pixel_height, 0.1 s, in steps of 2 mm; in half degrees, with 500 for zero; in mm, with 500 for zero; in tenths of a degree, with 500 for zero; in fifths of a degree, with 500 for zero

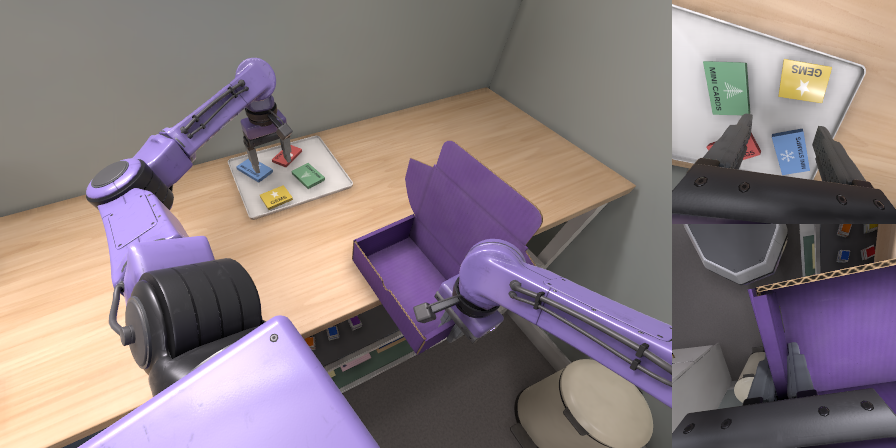R 215 592 233, 0 100 0, -47 0 88, 13. L -164 533 649, 0 100 -1, -87 0 -50, 75. Base. Head 53 50. Camera 1477, 0 77 64, 100 0 0

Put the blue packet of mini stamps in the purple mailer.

R450329442500500500487 L252151469501462501500 B500500500
